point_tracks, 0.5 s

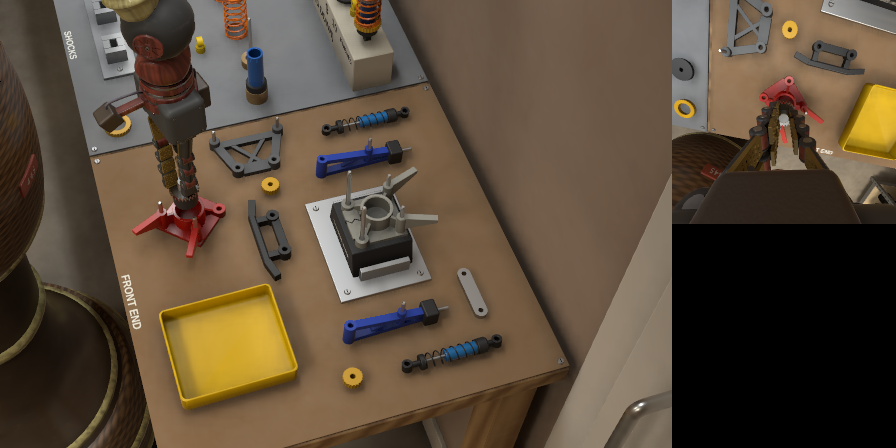R -203 -62 1378, -2 58 81, 55 68 -48, 14. Camera 1191, 2 -58 -82
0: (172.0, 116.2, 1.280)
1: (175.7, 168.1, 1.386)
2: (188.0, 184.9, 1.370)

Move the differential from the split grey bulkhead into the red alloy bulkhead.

0: (173.6, 124.2, 1.290)
1: (178.2, 176.6, 1.394)
2: (188.4, 190.5, 1.381)
